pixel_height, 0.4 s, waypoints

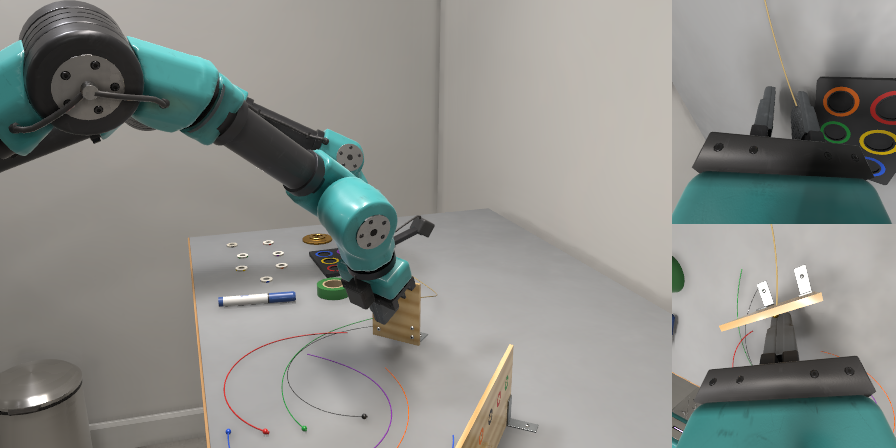R 63 417 916, 22 89 41, 75 12 -65, 0. L 82 437 1263, 48 86 -16, -87 49 2, 23. Camera 479, -1 29 96, 100 3 0

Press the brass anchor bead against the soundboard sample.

R385308062500500500500 L376219090500500500517
